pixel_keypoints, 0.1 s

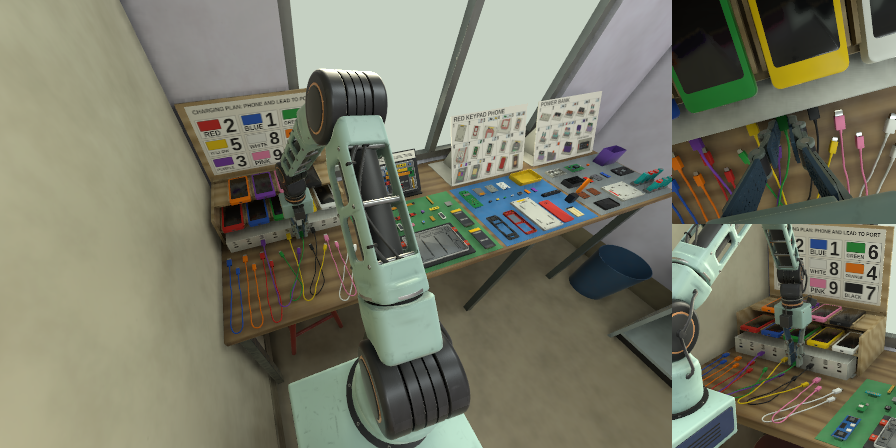R -126 30 876, -2 63 78, 95 -24 21, 15. Base. Camera 708, 0 -68 -73

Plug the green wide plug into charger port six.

R460475509460508511467506509 B500500500
